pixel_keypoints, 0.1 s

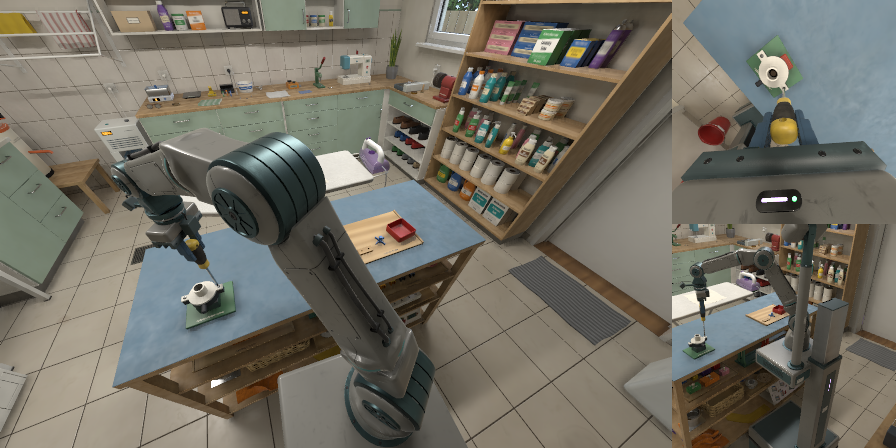R -365 70 580, 1 73 69, 11 -69 72, 31. Base. Head -18 44. Camera 708, 0 -72 -70

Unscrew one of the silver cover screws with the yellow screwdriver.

R336489507357549512362531500 B500500500
